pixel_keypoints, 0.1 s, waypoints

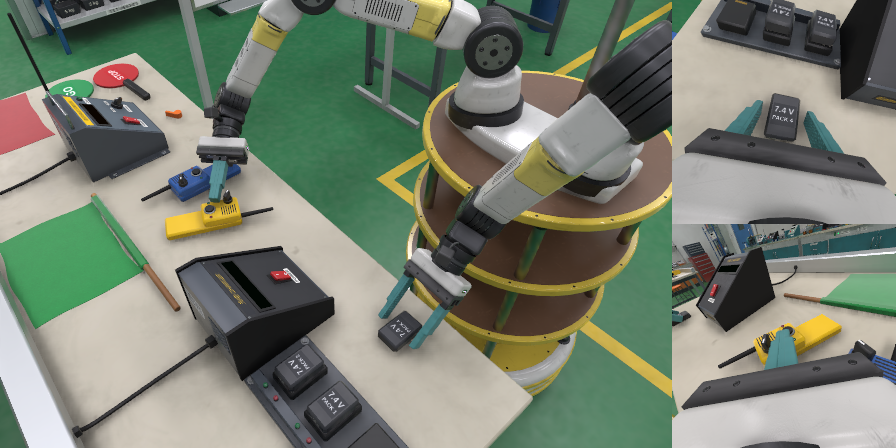R -276 -64 1138, -7 92 -38, -100 -5 6, 0. L 122 193 936, -52 82 24, -63 -56 54, 72. Camera 842, -1 -68 -73

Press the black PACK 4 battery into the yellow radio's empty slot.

R388390502384458503376458503 L600577502554639491573667514
